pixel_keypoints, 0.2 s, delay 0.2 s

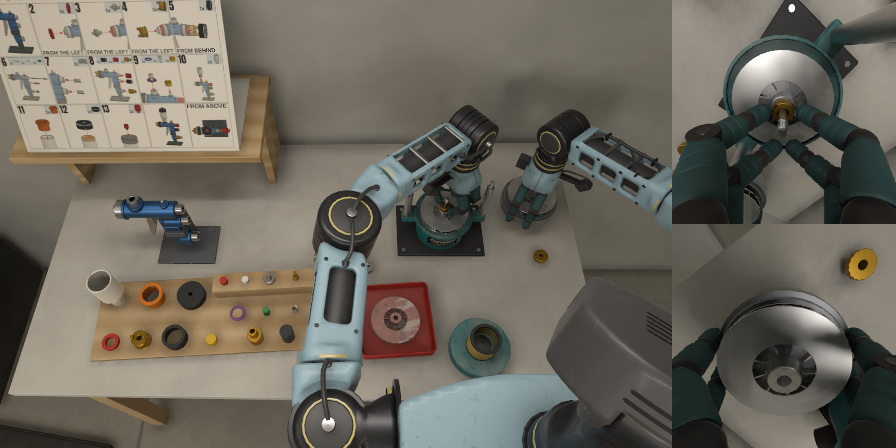R 417 -55 1114, 5 49 87, -52 76 -40, 104, tips 19 -60 131, 19 60 131, -19 60 131, -19 -59 132. L 241 -50 1072, 4 49 87, -60 -69 42, 20, tips 19 18 130, 19 -19 131, -19 -9 130, -19 9 130. Base. Camera 1032, -4 -49 -87

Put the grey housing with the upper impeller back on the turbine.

R722351381713382392692441394t499523503i500465502m500464503r500533502 L625380430603424441625451434t500510501i500492500m500482501r500517501 B500500500
